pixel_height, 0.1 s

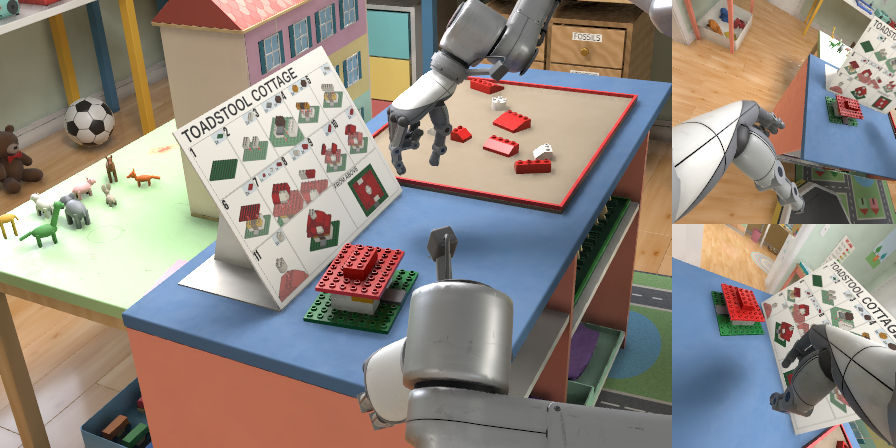R 95 598 1300, -2 100 2, -93 -1 -37, 27, tips 14 20 133, 16 81 135, 7 47 80, -11 43 71. L 69 540 682, 49 57 66, 84 -50 -19, 104, tips 9 10 133, 25 -112 135, 6 -113 135, -11 -113 131. Base. Camera 716, -3 48 88, 100 7 0

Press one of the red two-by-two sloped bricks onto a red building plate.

R442148117499470498501t500500500i500500500m500500500r500500500 L441369176 B500500500
